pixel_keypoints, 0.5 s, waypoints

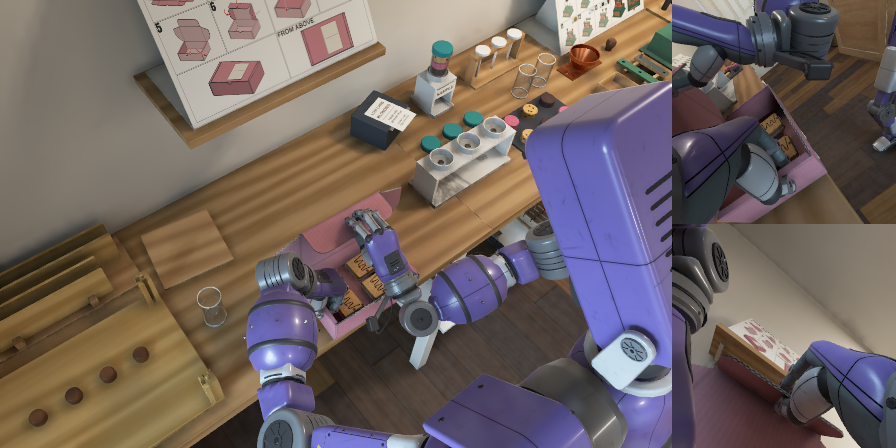R 32 -2 1129, -54 -59 61, -6 -69 -72, 0, tips 15 40 123, 20 52 124, 2 53 125, -12 52 121. L -22 179 1187, -11 62 78, -83 38 -42, 3, tips 15 -36 124, 22 -54 125, 5 -54 124, -12 -54 121. Base. Camera 1121, 2 -59 -81

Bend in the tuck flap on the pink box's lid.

R549556507514505508514494508t504528485i499485492m502491495r500497499 L493582504485632504491627502t504470486i498517492m500508496r500503499
